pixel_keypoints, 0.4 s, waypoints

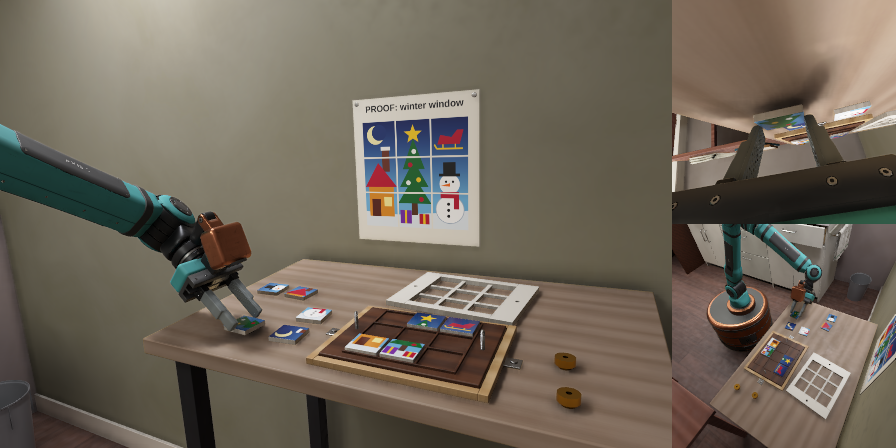R -155 152 794, 68 68 -29, 55 -20 81, 47. Camera 326, -6 -98 -20

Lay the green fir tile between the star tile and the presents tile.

R372521450414606470433587474
